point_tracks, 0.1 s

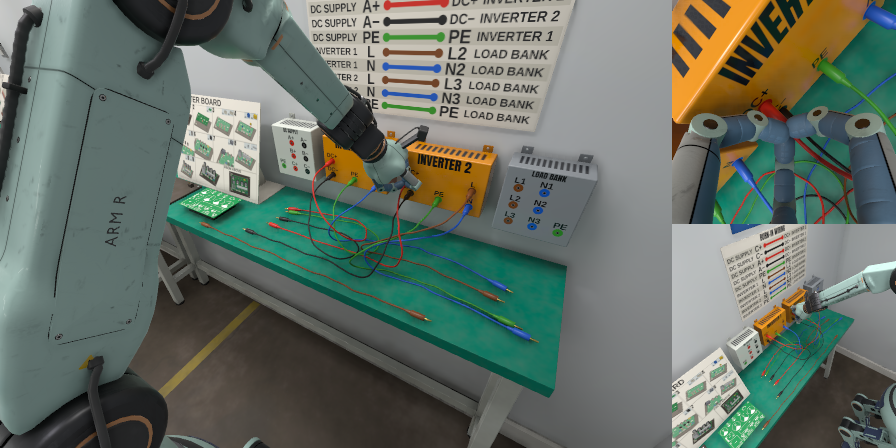R 163 -94 725, 59 33 74, -21 95 -25, 0, tips 0 -4 130, 8 6 134, -8 6 134. Camera 519, -6 -81 -58
0: (381.0, 156.6, 0.636)
1: (406.8, 177.8, 0.728)
2: (405.5, 185.8, 0.723)
3: (0.000, -0.004, 0.130)
4: (0.008, 0.006, 0.134)
5: (-0.008, 0.006, 0.134)

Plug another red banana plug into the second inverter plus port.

0: (381.0, 157.2, 0.637)
1: (406.8, 178.2, 0.728)
2: (405.5, 186.2, 0.724)
3: (0.000, -0.012, 0.131)
4: (0.009, 0.005, 0.130)
5: (-0.009, 0.005, 0.130)
